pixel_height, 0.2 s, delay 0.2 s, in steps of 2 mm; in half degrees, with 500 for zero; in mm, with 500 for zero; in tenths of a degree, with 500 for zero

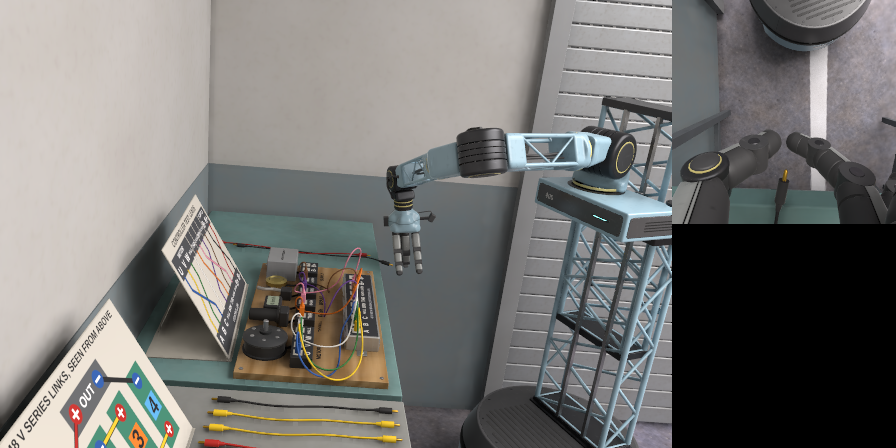R 291 776 1966, 15 99 -1, 0 -1 -100, 4, tips 0 -15 176, 30 125 157, 0 13 178, -30 122 160. Base. Camera 1612, 3 32 95, 100 -8 0

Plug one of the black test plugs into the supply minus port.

R390255422487504477519t500491500i500501500m500509500r500504497 B500500500
